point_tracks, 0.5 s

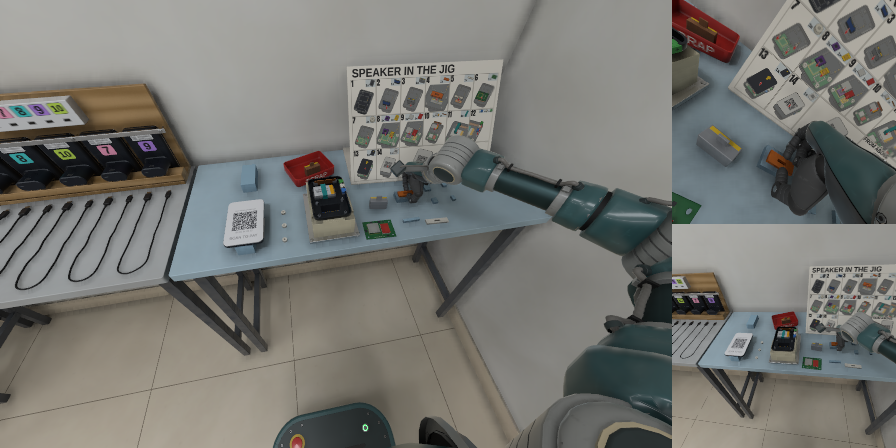R 201 -81 700, 0 62 78, -11 -78 62, 5, tips 18 32 106, 18 60 108, 6 44 73, -9 40 65, -21 39 58. Base. Camera 496, 0 -64 -77
0: (418.1, 158.7, 0.606)
1: (408.1, 197.2, 0.692)
2: (405.5, 190.9, 0.708)
3: (0.018, 0.032, 0.106)
4: (0.018, 0.060, 0.108)
5: (0.006, 0.044, 0.073)
6: (-0.009, 0.040, 0.065)
7: (-0.021, 0.039, 0.058)
base: (0.000, 0.000, 0.000)

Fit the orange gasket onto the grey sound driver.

0: (419.8, 152.2, 0.592)
1: (409.1, 191.7, 0.680)
2: (406.9, 186.6, 0.692)
3: (0.018, 0.040, 0.103)
4: (0.019, 0.052, 0.105)
5: (0.006, 0.044, 0.067)
6: (-0.010, 0.040, 0.059)
7: (-0.020, 0.039, 0.054)
